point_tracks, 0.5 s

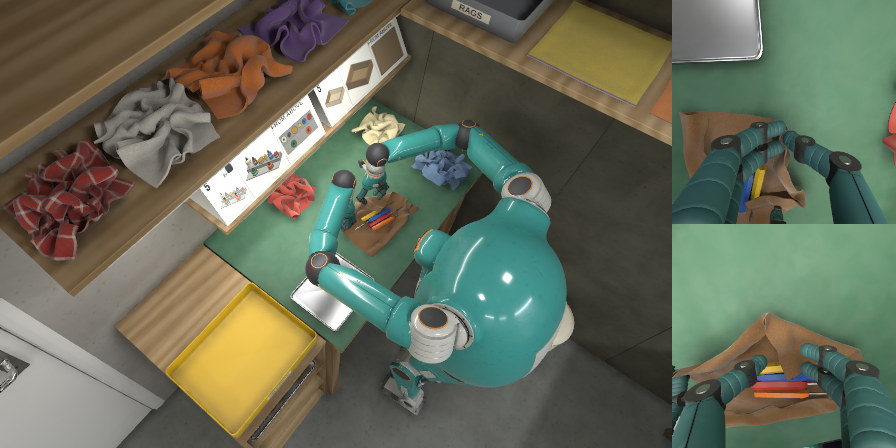R 123 -91 1640, -2 52 86, 81 -49 31, 36, tips 0 -27 145, 12 26 147, -12 26 147. L 20 -5 1594, -1 51 86, -73 -59 34, 0, tips 0 7 143, 12 -6 145, -12 -6 145. Base. Camera 1422, 1 -51 -86
0: (373.3, 176.2, 1.537)
1: (364.0, 200.8, 1.631)
2: (376.7, 193.1, 1.649)
3: (0.000, -0.027, 0.145)
4: (0.012, 0.026, 0.147)
5: (-0.012, 0.026, 0.147)
10: (341.8, 202.1, 1.491)
11: (338.7, 219.8, 1.598)
12: (343.1, 223.3, 1.591)
13: (0.000, 0.007, 0.143)
14: (0.012, -0.006, 0.145)
15: (-0.012, -0.006, 0.145)
base: (0.000, 0.000, 0.000)

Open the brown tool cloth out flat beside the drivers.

0: (375.1, 177.1, 1.544)
1: (366.0, 201.7, 1.637)
2: (378.1, 193.8, 1.655)
5: (-0.012, 0.025, 0.147)
10: (341.8, 202.1, 1.491)
11: (338.8, 219.8, 1.598)
12: (343.2, 223.3, 1.591)
13: (0.000, -0.004, 0.138)
14: (0.012, 0.003, 0.141)
15: (-0.012, 0.003, 0.141)
